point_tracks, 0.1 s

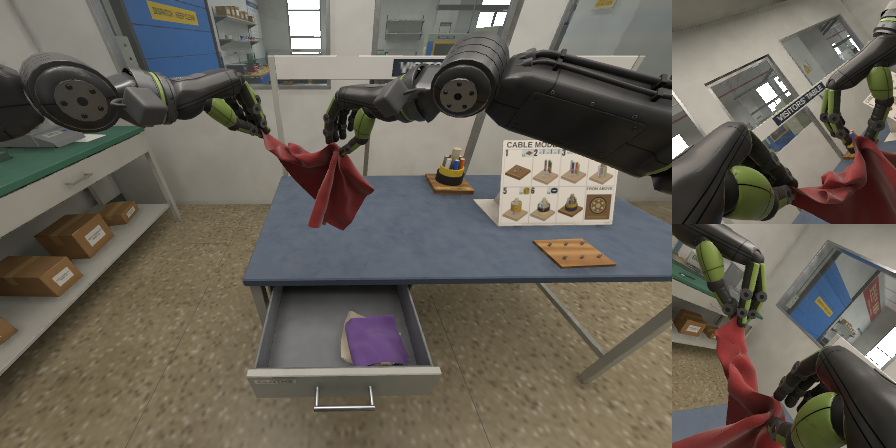R 5 -143 441, -35 48 80, -61 -77 20, 17, tips 15 33 124, 21 64 125, 4 66 125, -12 63 122, -28 66 110. L -128 -163 420, 44 30 85, -47 88 -7, 0, tips 11 -42 124, 19 -49 125, 2 -50 126, -13 -47 122, -28 -49 110. Base. Head 0 36. Camera 1334, 0 -81 -59
0: (368.3, 79.8, 0.345)
1: (344.0, 150.7, 0.438)
2: (331.5, 136.1, 0.445)
3: (0.015, 0.033, 0.124)
4: (0.021, 0.064, 0.125)
5: (0.004, 0.066, 0.125)
6: (-0.012, 0.063, 0.122)
7: (-0.028, 0.066, 0.110)
10: (196.2, 69.2, 0.319)
11: (257.5, 132.6, 0.420)
12: (263.3, 122.6, 0.421)
13: (0.011, -0.042, 0.124)
14: (0.019, -0.049, 0.125)
15: (0.002, -0.050, 0.126)
16: (-0.013, -0.047, 0.122)
17: (-0.028, -0.049, 0.110)
base: (0.000, 0.000, 0.000)
head: (-0.002, 0.629)

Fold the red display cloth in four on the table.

0: (368.2, 79.5, 0.345)
1: (346.5, 153.6, 0.436)
2: (328.8, 133.0, 0.446)
3: (0.015, 0.023, 0.125)
4: (0.021, 0.071, 0.126)
5: (0.004, 0.070, 0.125)
6: (-0.012, 0.070, 0.122)
7: (-0.028, 0.072, 0.109)
10: (196.2, 69.1, 0.319)
11: (257.6, 132.6, 0.419)
12: (263.3, 122.6, 0.421)
13: (0.018, -0.067, 0.113)
14: (0.019, -0.034, 0.119)
15: (0.005, -0.041, 0.121)
16: (-0.013, -0.048, 0.122)
